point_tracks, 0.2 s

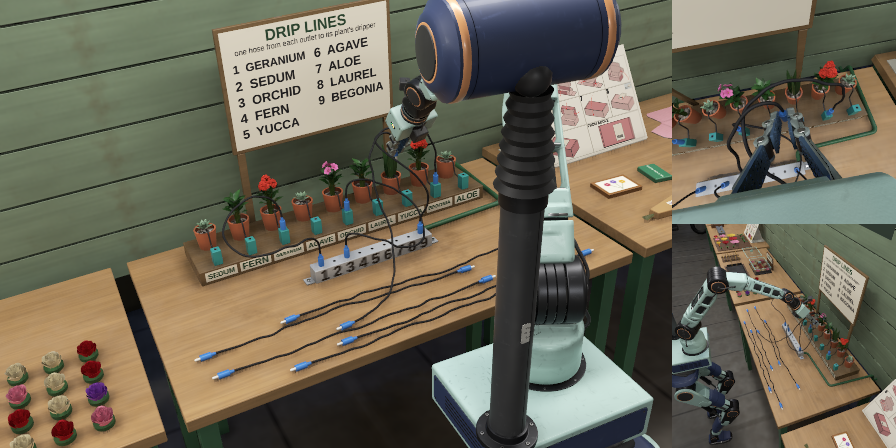R 149 -189 1725, -14 33 94, 88 -39 26, 12. Base. Camera 984, -8 -85 -52
0: (406.9, 123.7, 1.613)
1: (389.9, 148.5, 1.721)
2: (401.3, 143.8, 1.729)
base: (0.000, 0.000, 0.000)

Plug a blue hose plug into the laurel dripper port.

0: (427.7, 113.3, 1.590)
1: (414.1, 139.0, 1.700)
2: (421.0, 135.7, 1.705)
